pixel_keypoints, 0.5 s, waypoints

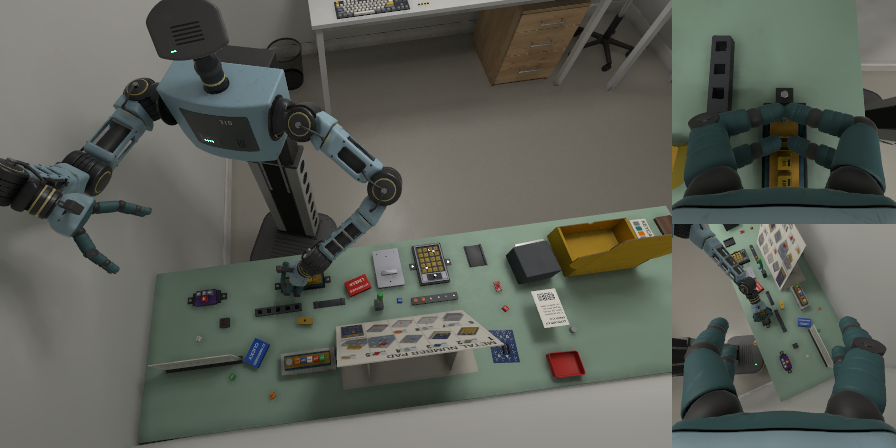R -432 30 751, 67 47 57, -29 88 -38, 112, tips 19 -66 131, 19 66 131, -19 66 131, -19 -66 131. L -175 204 1262, -55 44 71, -11 -88 46, 0, tips 19 8 108, 19 -7 108, -19 -10 107, -19 11 107. Base. Camera 2055, -6 -45 -89

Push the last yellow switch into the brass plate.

R228479500307480500274565500 L466568501449583501449590501t500499499i500503498m500504500r500495500 B500500500
